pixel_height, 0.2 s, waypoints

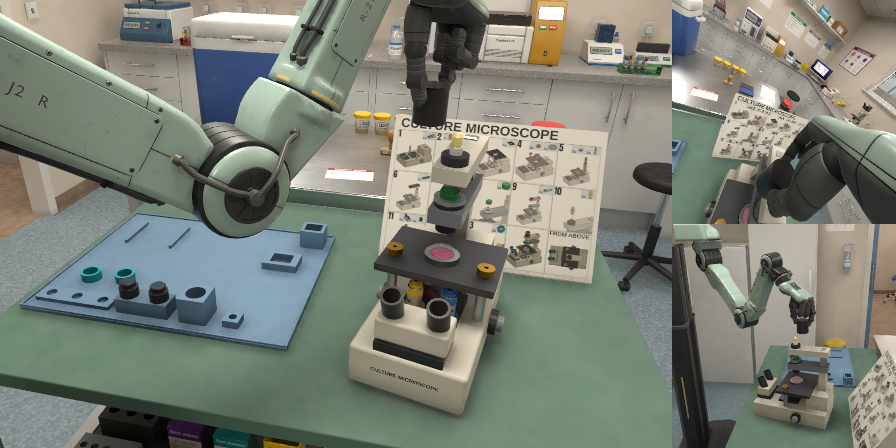R 139 159 738, 2 100 4, 67 -4 74, 25, tips 20 25 148, 20 86 150, 8 54 76, -14 52 67. Camera 561, 1 45 89, 100 -3 0

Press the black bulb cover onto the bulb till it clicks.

R458080418500504500485t501516497i502485497m500500500r500500500
